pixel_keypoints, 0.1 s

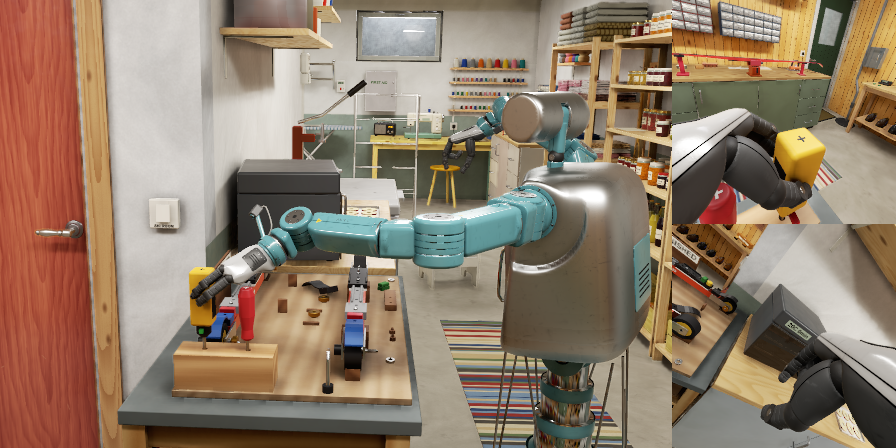R 361 -173 2147, -18 95 26, -93 -25 26, 21, tips 15 22 125, 15 72 126, 6 44 74. L -250 133 1349, -74 60 30, 25 -17 95, 38, tips 19 -17 125, 24 -70 125, 6 -68 126. Base. Camera 1495, 1 -98 -21

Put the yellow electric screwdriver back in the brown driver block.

R626356500626417499610410501t500500500i500500500m500500500 L413547500376596502361608498t500501500i500498500m500498500 B500500500
